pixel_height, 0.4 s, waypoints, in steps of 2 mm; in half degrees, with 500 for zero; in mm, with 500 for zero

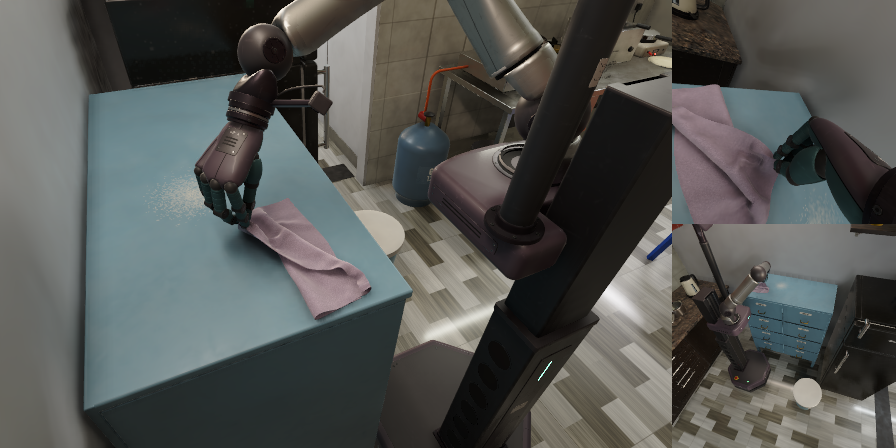R -134 399 467, -3 100 -1, -42 -3 -91, 0, tips 16 39 124, 22 52 126, 4 48 126, -12 47 122, -28 49 110. Camera 1575, 1 66 75, 100 -2 0

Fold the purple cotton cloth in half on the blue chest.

R265188598500541498500t501515495i498490496m500495497r500500500l500500500
